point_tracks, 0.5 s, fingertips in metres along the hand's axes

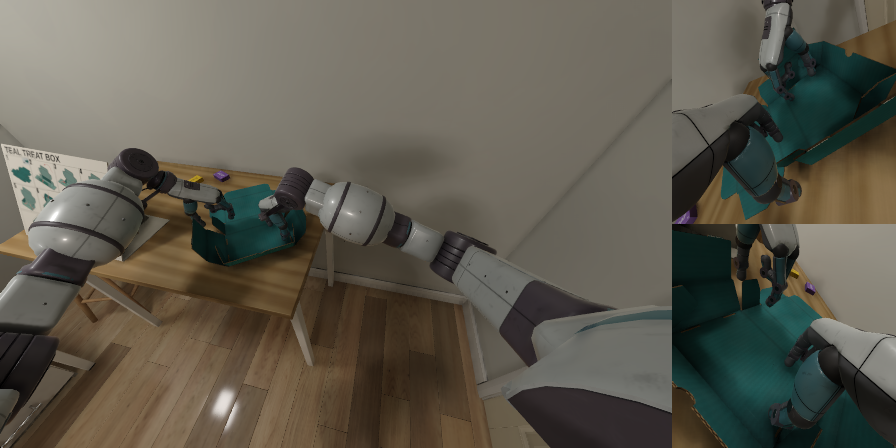R -204 18 771, -3 71 70, -67 -53 51, 44, tips 19 14 152, 21 103 154, 8 54 93. L -407 -17 761, -2 64 77, -92 28 -26, 47, tips 21 -12 153, 21 -104 153, 8 -54 93. Base. Head -24 46. Camera 586, 0 -70 -72
0: (269.6, 201.0, 0.687)
1: (280.7, 233.4, 0.754)
2: (270.7, 223.3, 0.787)
3 thumb: (0.019, 0.014, 0.152)
4 index: (0.021, 0.103, 0.154)
5 middle: (0.008, 0.054, 0.093)
10: (199.6, 191.7, 0.669)
11: (204.6, 220.8, 0.753)
12: (225.5, 215.3, 0.770)
13 thumb: (0.021, -0.012, 0.153)
14 index: (0.021, -0.104, 0.153)
15 middle: (0.008, -0.054, 0.093)
base: (0.000, 0.000, 0.000)
head: (-0.417, 0.803)

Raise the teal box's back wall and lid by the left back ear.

0: (270.9, 206.6, 0.705)
1: (283.1, 238.9, 0.767)
2: (272.1, 228.0, 0.806)
3 thumb: (0.017, 0.007, 0.152)
4 index: (0.022, 0.106, 0.155)
10: (200.1, 191.9, 0.673)
11: (209.2, 219.7, 0.760)
12: (221.7, 216.5, 0.771)
13 thumb: (0.020, -0.036, 0.151)
14 index: (0.027, -0.091, 0.154)
